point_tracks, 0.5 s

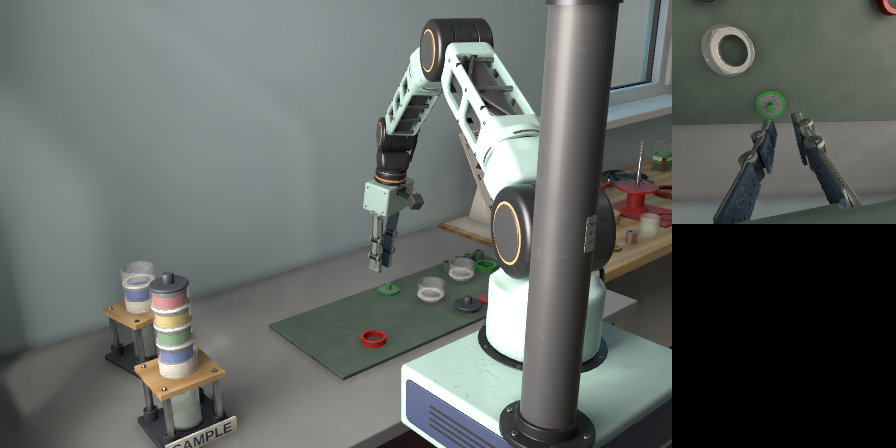R 97 76 1464, -7 91 41, -63 28 -73, 24. Base. Camera 1436, -3 -94 -34
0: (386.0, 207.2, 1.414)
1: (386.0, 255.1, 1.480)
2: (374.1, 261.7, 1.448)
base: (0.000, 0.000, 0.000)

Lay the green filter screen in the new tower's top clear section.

0: (393.7, 215.9, 1.429)
1: (393.2, 263.0, 1.494)
2: (382.3, 269.3, 1.465)
